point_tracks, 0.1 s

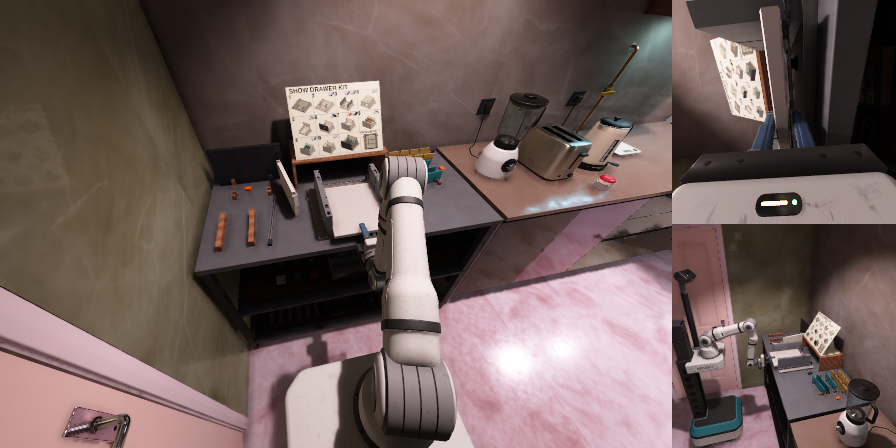R 101 20 950, -21 -71 67, 0 69 72, 26. Base. Camera 739, 0 -70 -71
0: (370.5, 252.8, 0.870)
1: (361.5, 224.2, 0.934)
2: (360.6, 232.2, 0.967)
base: (0.000, 0.000, 0.000)

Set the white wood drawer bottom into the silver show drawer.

0: (372.2, 257.0, 0.857)
1: (363.0, 227.8, 0.922)
2: (362.0, 235.7, 0.955)
